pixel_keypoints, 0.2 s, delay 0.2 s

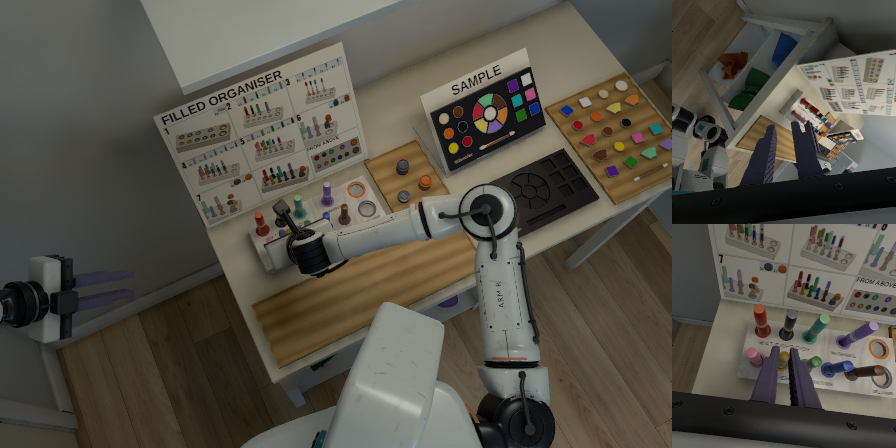R -100 20 1272, -23 -12 97, 90 -41 16, 14. L -376 107 1065, 53 -7 85, 7 -99 -13, 23. Base. Camera 1284, -1 -38 -92

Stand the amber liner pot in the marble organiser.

R462525499442520498464505500 L228605500 B500500500
